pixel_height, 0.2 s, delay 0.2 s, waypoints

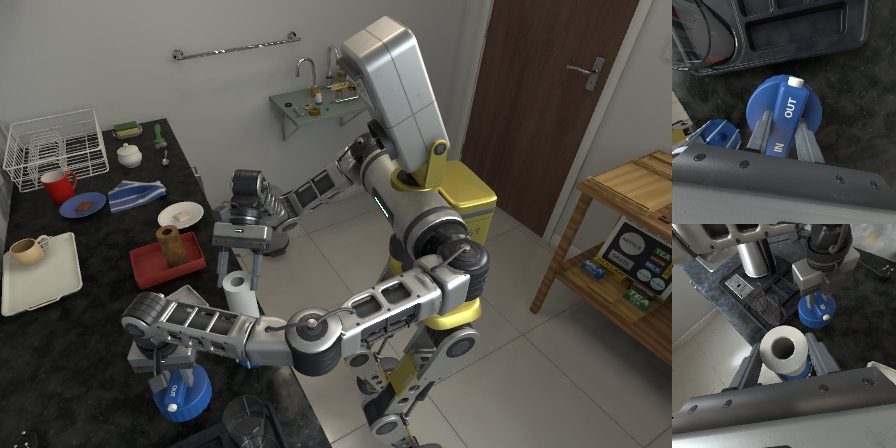R -210 627 572, -9 69 -72, -99 0 13, 58. L -326 760 434, 0 100 0, -100 0 -8, 31. Base. Camera 872, -1 64 77, 100 1 0

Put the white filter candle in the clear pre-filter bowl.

R241301185500500500493 L178379112500500500469
